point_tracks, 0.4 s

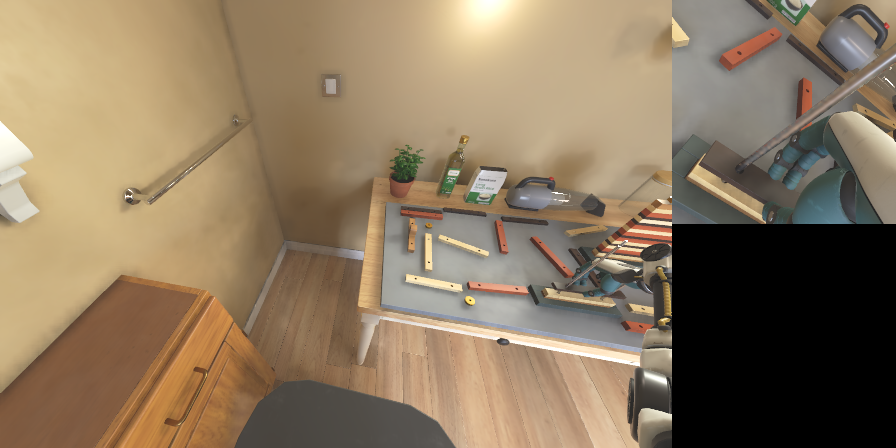R 694 177 627, 0 71 70, 17 -69 70, 17, tips 14 30 124, 24 61 125, 6 61 125, -11 43 56, -22 42 51. Base. Head 12 42. Camera 675, -1 -71 -70
0: (621.5, 261.1, 0.542)
1: (587.0, 292.4, 0.614)
2: (579.1, 280.7, 0.640)
3: (0.014, 0.030, 0.124)
4: (0.024, 0.061, 0.125)
5: (0.006, 0.061, 0.125)
6: (-0.011, 0.043, 0.056)
7: (-0.022, 0.042, 0.051)
base: (0.000, 0.000, 0.000)
head: (0.206, 0.735)

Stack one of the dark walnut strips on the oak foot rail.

0: (612.0, 267.2, 0.561)
1: (578.3, 294.6, 0.638)
2: (573.6, 287.3, 0.654)
3: (0.014, 0.031, 0.124)
4: (0.024, 0.060, 0.124)
5: (0.006, 0.061, 0.124)
6: (-0.010, 0.042, 0.056)
7: (-0.021, 0.041, 0.052)
